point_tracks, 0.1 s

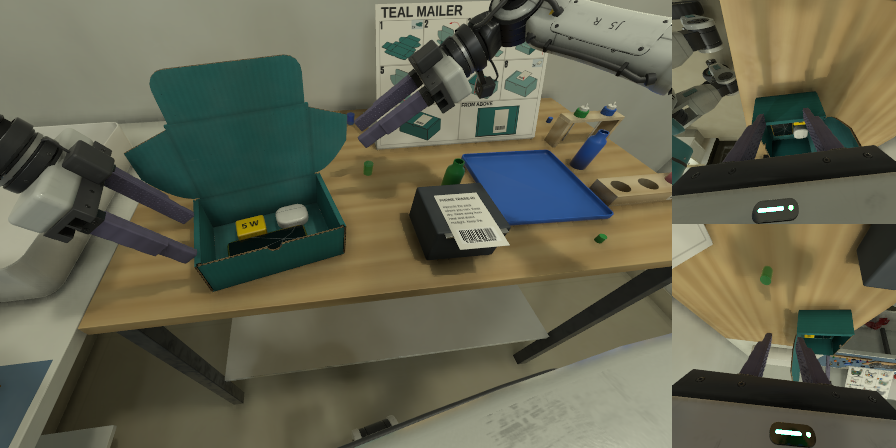R 52 -169 500, -76 47 46, 7 75 -66, 45. L -228 14 414, 47 43 77, -37 -69 62, 70. Base. Head -17 49. Camera 402, 0 -66 -75
0: (424.3, 82.8, 0.446)
1: (361.6, 120.1, 0.522)
2: (366.6, 139.2, 0.479)
10: (89.7, 190.2, 0.322)
11: (181.4, 212.1, 0.442)
12: (183.3, 255.4, 0.386)
base: (0.000, 0.000, 0.000)
head: (-0.299, 0.851)

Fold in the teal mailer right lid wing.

0: (412.3, 78.3, 0.461)
1: (353.0, 114.6, 0.537)
2: (356.7, 132.6, 0.494)
10: (92.9, 193.2, 0.325)
11: (182.3, 214.3, 0.446)
12: (184.3, 257.9, 0.390)
